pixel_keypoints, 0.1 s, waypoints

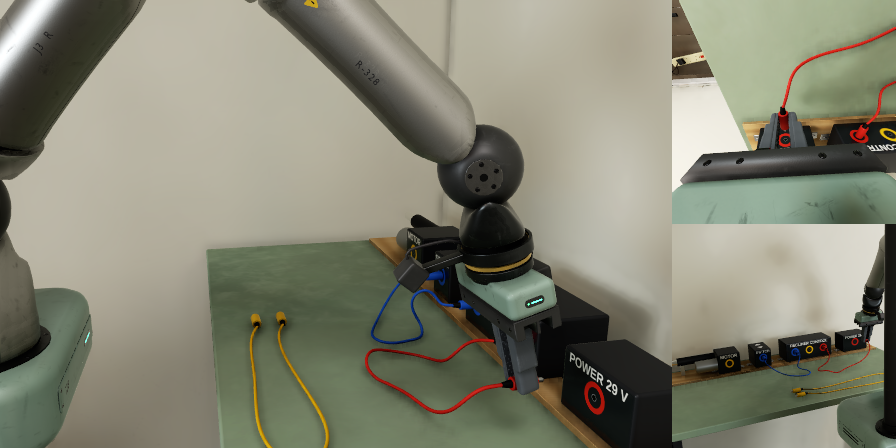R 188 154 627, 25 92 29, -26 -23 94, 13. Camera 1160, 0 -97 -23

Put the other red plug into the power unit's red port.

R666571506693735512683722494
